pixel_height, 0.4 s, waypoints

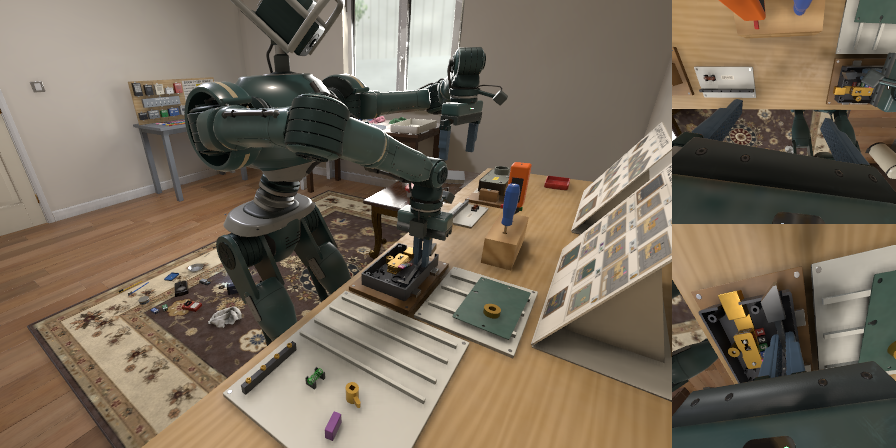R 184 414 686, 0 100 -1, 81 0 -58, 7. L 307 209 883, -1 100 1, -77 0 -64, 110. Base. Camera 454, -1 42 91, 100 3 0

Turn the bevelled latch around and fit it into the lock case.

R420261035500500500493 L456150246 B500500500
